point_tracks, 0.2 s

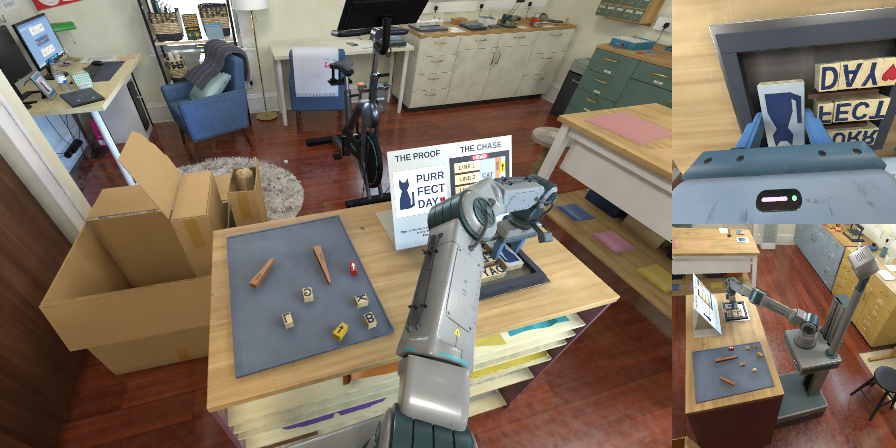R 502 86 943, -1 75 66, -96 18 -21, 55. Base. Camera 720, 0 -75 -67
0: (519.1, 221.5, 0.864)
1: (513.9, 249.3, 0.952)
2: (492.6, 254.3, 0.935)
base: (0.000, 0.000, 0.000)

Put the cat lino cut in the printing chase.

0: (518.6, 221.7, 0.865)
1: (515.7, 249.1, 0.954)
2: (489.9, 254.9, 0.935)
